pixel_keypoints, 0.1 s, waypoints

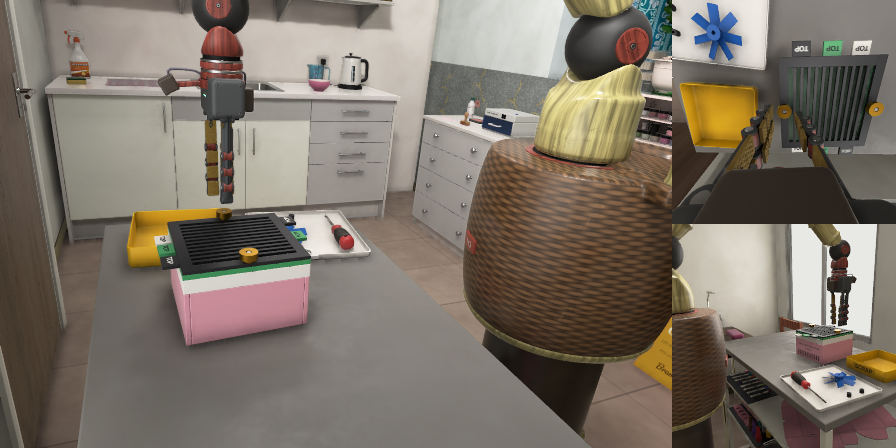R -189 -63 800, -7 93 37, 42 37 -83, 34. Camera 434, 7 -92 -37

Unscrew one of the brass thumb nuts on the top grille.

R387358512386455512389471510
